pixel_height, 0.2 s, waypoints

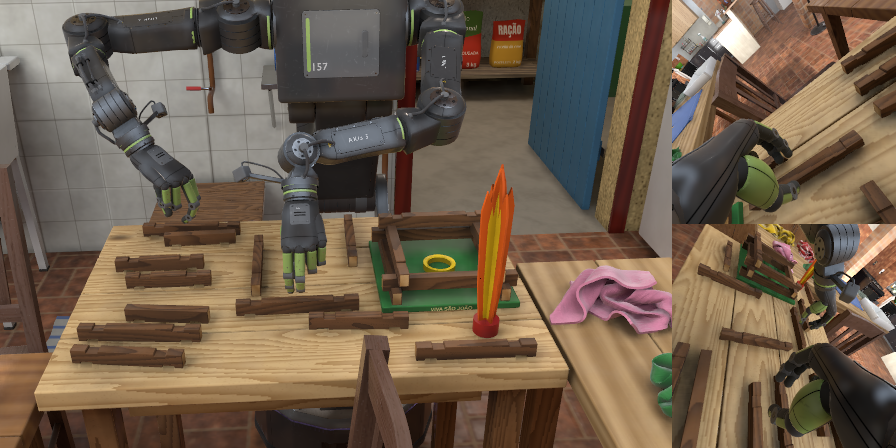R -311 614 1236, 0 100 0, 90 0 -44, 30, tips 15 25 124, 24 69 125, 7 70 125, -10 40 66, -21 39 59. L -79 668 1078, 1 100 0, -6 1 100, 30, tips 15 -24 124, 24 -70 125, 6 -69 125, -10 -40 66, -22 -39 60. Base. Camera 733, 0 46 89, 100 1 0

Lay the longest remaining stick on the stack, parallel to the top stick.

R177212120t500500500i500500500m500500500r500500500l500500500 L295278065500500500499t500500500i500500499m501500500r500500499l500500500 B500500500
